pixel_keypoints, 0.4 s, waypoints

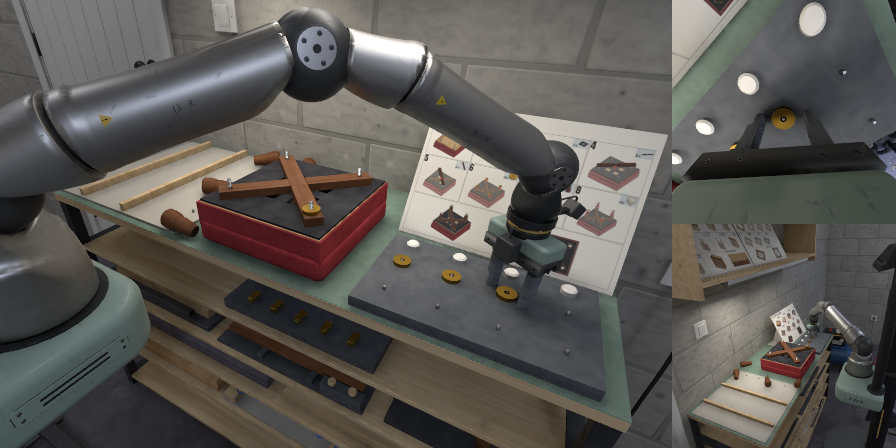R 294 113 652, -2 86 50, 43 46 -78, 56. Base. Camera 457, 2 -86 -51

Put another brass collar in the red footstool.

R689508500661587477677606524
